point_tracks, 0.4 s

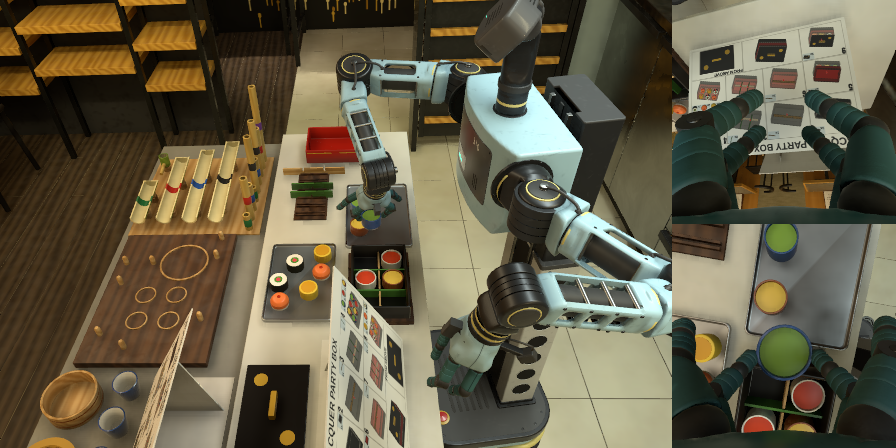R 92 -38 1447, -2 34 94, 99 -14 7, 112, tips 18 -79 124, 19 80 124, -19 33 131, -19 -32 131. L 177 237 878, -29 65 71, -24 67 -71, 34, tips 19 25 131, 19 -25 131, -19 -25 131, -19 25 131. Base. Camera 1898, -5 -73 -68
0: (373.4, 190.6, 1.334)
1: (345.0, 212.1, 1.442)
2: (393.7, 205.2, 1.451)
3: (0.018, -0.079, 0.124)
4: (0.019, 0.080, 0.124)
5: (-0.019, 0.033, 0.131)
6: (-0.019, -0.032, 0.131)
10: (479.9, 332.5, 0.793)
11: (442.9, 384.5, 0.860)
12: (446.1, 356.0, 0.897)
13: (0.019, 0.025, 0.131)
14: (0.019, -0.025, 0.131)
15: (-0.019, -0.025, 0.131)
16: (-0.019, 0.025, 0.131)
base: (0.000, 0.000, 0.000)

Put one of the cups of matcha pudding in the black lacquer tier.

0: (377.0, 217.9, 1.307)
1: (342.5, 250.6, 1.380)
2: (379.1, 225.7, 1.442)
3: (0.018, -0.080, 0.124)
5: (-0.019, 0.027, 0.130)
6: (-0.019, -0.027, 0.130)
10: (480.2, 332.5, 0.793)
11: (443.1, 384.4, 0.859)
12: (446.3, 355.8, 0.897)
